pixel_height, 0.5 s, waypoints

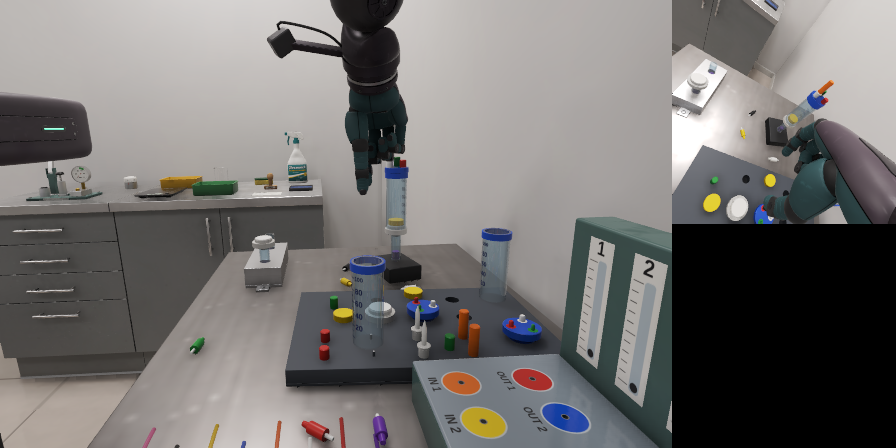R 40 69 552, -1 100 1, 19 -1 98, 34, tips 14 13 125, 15 81 125, 6 43 74, -10 40 66, -22 39 60. Base. Camera 290, -1 23 97, 100 3 0

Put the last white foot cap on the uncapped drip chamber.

R379281076499448499501t500500500i500500500m500500500r500500500l500500500
